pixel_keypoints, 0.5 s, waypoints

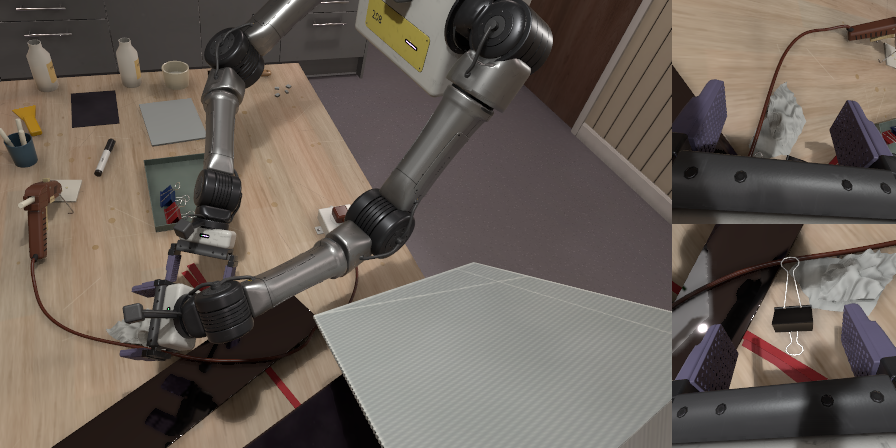R -259 108 958, -19 98 -3, -98 -19 2, 94. L -322 161 832, -89 17 41, 2 -91 42, 94. Base. Camera 1639, 13 -69 -71

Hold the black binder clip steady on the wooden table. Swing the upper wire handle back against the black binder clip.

R376491500 L366646520323619536323718546 B500500500
